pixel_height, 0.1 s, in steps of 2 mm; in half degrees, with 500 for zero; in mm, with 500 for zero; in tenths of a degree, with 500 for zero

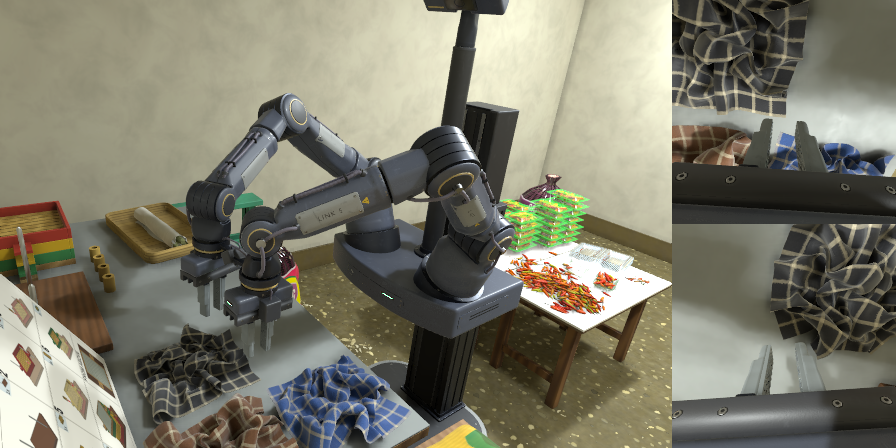R -210 539 808, -1 100 -3, -58 -3 -81, 24. L -102 540 694, -2 100 -2, 76 3 65, 24. Base. Camera 1390, 3 39 92, 100 -7 0

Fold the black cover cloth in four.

R209316415499485501500 L254354415499497501500 B500500500
